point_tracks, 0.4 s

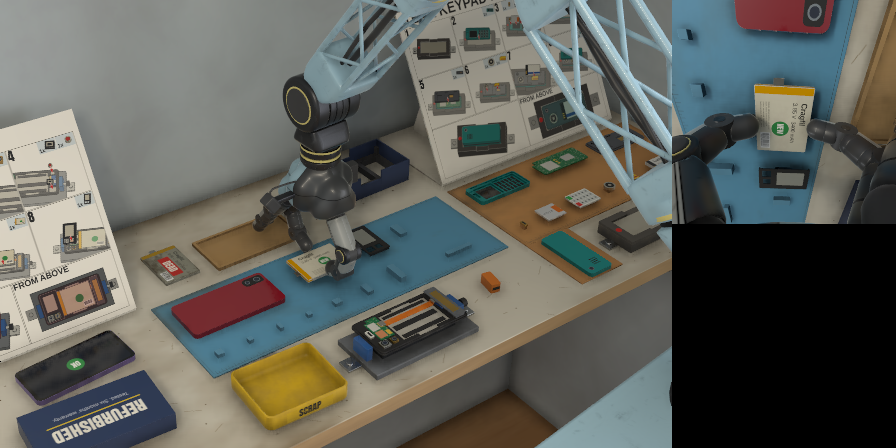R -26 53 1711, -2 83 56, -59 -46 66, 48, tips 0 -38 161, 30 120 161, 0 34 161, -30 120 161. Camera 1872, 1 -83 -56
0: (318.9, 191.6, 1.643)
1: (330.8, 268.9, 1.688)
2: (305.0, 247.2, 1.733)
3: (0.000, -0.038, 0.161)
4: (0.030, 0.120, 0.161)
5: (0.000, 0.034, 0.161)
6: (-0.030, 0.120, 0.161)

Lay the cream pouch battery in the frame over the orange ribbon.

0: (318.8, 190.8, 1.643)
1: (327.9, 265.7, 1.692)
2: (307.7, 248.7, 1.728)
3: (0.000, -0.035, 0.158)
4: (0.030, 0.114, 0.166)
5: (0.000, 0.031, 0.159)
6: (-0.030, 0.111, 0.168)
